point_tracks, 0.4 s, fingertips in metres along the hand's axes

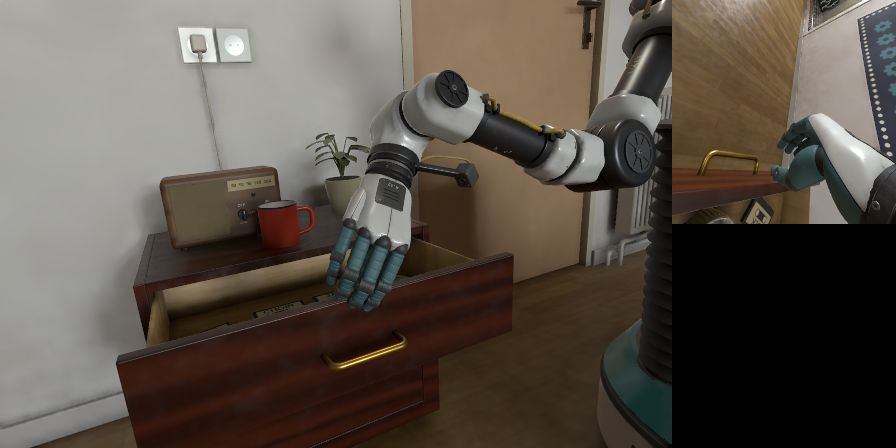R 32 82 452, -36 89 29, -1 31 -95, 26, tips 15 26 124, 21 67 125, 4 68 126, -12 68 121, -28 69 109. Camera 337, -9 -97 -24
0: (402.0, 200.8, 0.417)
1: (360.3, 281.4, 0.474)
2: (362.5, 299.7, 0.430)
3 thumb: (0.015, 0.026, 0.124)
4 index: (0.021, 0.067, 0.125)
5 middle: (0.004, 0.068, 0.126)
6 ring: (-0.012, 0.068, 0.121)
7 little: (-0.028, 0.069, 0.109)

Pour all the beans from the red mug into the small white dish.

0: (401.8, 199.8, 0.417)
1: (360.2, 279.4, 0.477)
2: (362.1, 300.3, 0.426)
3 thumb: (0.015, 0.019, 0.124)
4 index: (0.021, 0.075, 0.125)
5 middle: (0.004, 0.075, 0.125)
6 ring: (-0.012, 0.075, 0.121)
7 little: (-0.028, 0.077, 0.109)
